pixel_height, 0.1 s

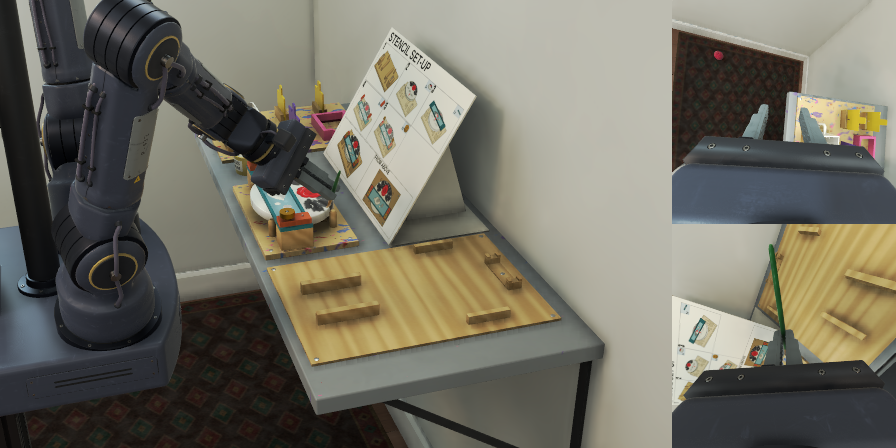R -20 680 1408, 73 67 16, -43 63 -65, 5. L -390 673 2025, 8 84 54, 92 -27 28, 45. Base. Camera 838, -1 47 88, 100 1 0

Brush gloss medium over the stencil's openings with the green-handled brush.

R354205145517517518496 L158063164500500500500 B500500500
